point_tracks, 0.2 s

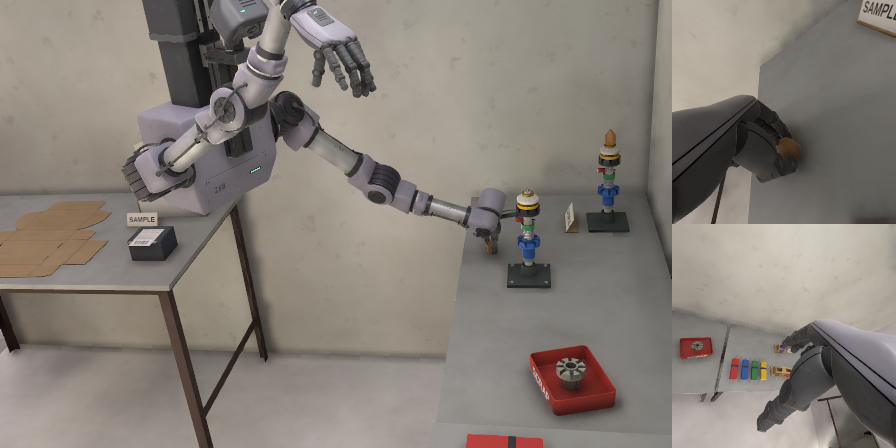R 9 -246 1332, 13 89 44, 76 20 -62, 96, tips 15 -12 123, 26 105 124, 5 106 125, -16 106 122, -40 102 103. L 479 67 2329, 12 89 44, 0 44 -90, 24, tips 15 -27 124, 22 -67 125, 5 -66 125, -11 -40 63, -27 -38 58. Base. Camera 1912, -13 -89 -44
0: (331.6, 13.5, 1.279)
1: (315.9, 79.8, 1.368)
2: (366.2, 85.6, 1.296)
3: (0.015, -0.012, 0.123)
4: (0.026, 0.105, 0.124)
5: (0.005, 0.106, 0.125)
6: (-0.016, 0.106, 0.122)
7: (-0.040, 0.102, 0.103)
10: (490.0, 209.6, 2.276)
11: (492.7, 248.1, 2.309)
12: (490.1, 241.4, 2.348)
13: (0.015, -0.027, 0.124)
14: (0.022, -0.067, 0.125)
15: (0.005, -0.066, 0.125)
16: (-0.011, -0.040, 0.063)
17: (-0.027, -0.038, 0.058)
base: (0.000, 0.000, 0.000)

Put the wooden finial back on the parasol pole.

10: (490.8, 204.3, 2.268)
11: (493.1, 241.9, 2.308)
12: (491.3, 237.4, 2.334)
13: (0.016, -0.039, 0.121)
14: (0.021, -0.060, 0.123)
15: (0.005, -0.060, 0.123)
16: (-0.011, -0.040, 0.061)
17: (-0.027, -0.038, 0.056)
